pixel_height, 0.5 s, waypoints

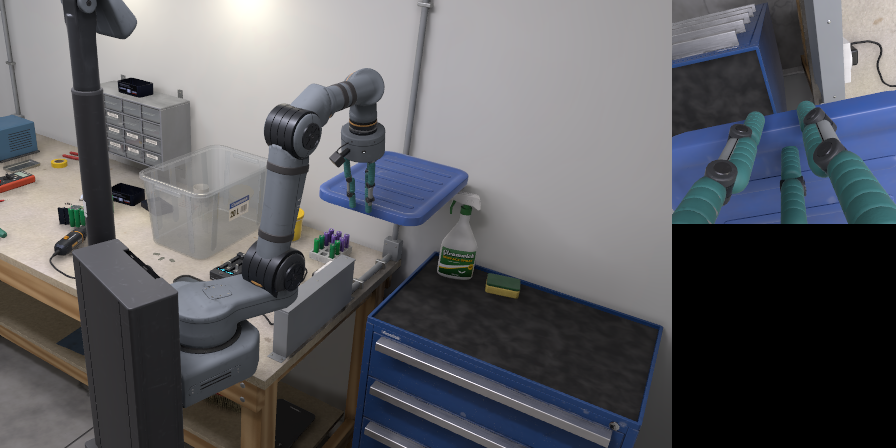R 114 624 1403, 10 98 17, -100 10 1, 34. Base. Camera 956, 3 44 90, 100 -8 0

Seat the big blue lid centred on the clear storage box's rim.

R362200334502500499491 B453655502
